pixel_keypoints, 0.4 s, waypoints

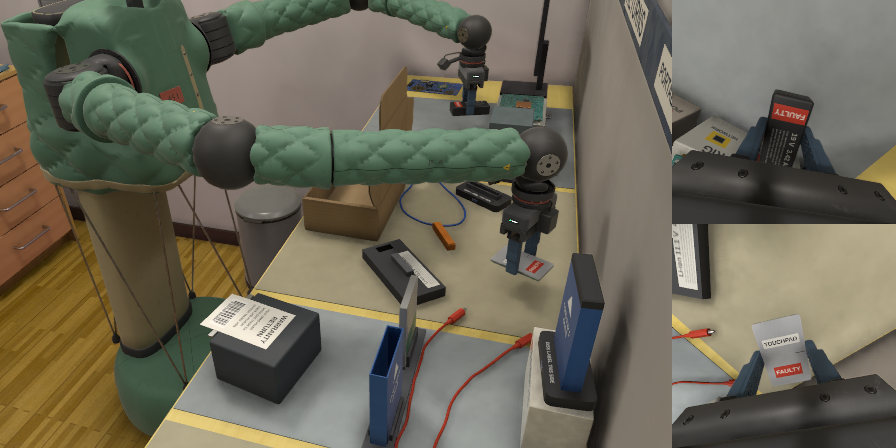R 336 63 1071, 3 85 53, 68 -41 61, 57. L 375 -334 1682, 3 84 54, -3 -53 84, 46. Base. Camera 711, -4 -84 -54

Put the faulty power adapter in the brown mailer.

R671457435656563436667532442 L622253454618313454619323458 B500500500
